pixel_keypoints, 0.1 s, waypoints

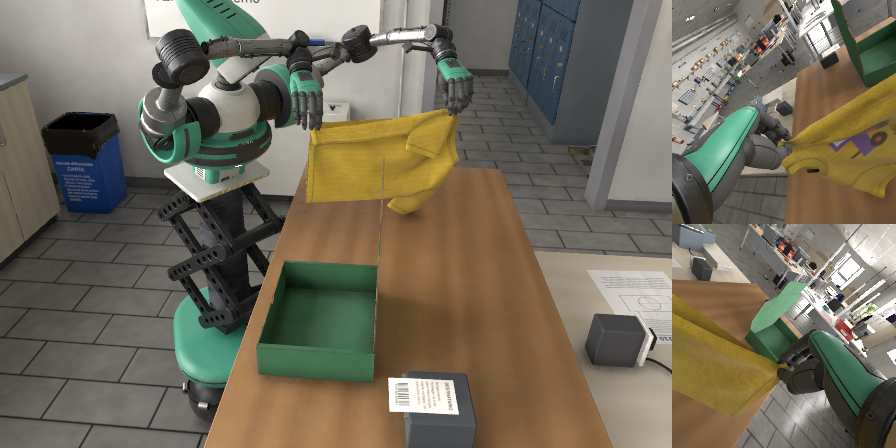R -54 -254 1407, 5 95 30, 26 28 -92, 0, tips 15 46 121, 20 57 126, 4 55 124, -12 50 122, -28 53 109. L 310 -310 1492, 6 95 30, -26 -28 92, 0, tips 17 -45 122, 22 -59 126, 3 -54 124, -13 -50 122, -27 -52 109. Base. Camera 1597, 1 -87 -49

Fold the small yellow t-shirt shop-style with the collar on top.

R476269486478343486481343486t506533479i499475488m501491496r500500500l500500500 L612249500610317500613318500t504465478i497528487m501509495r500500500l500500500 B500500500
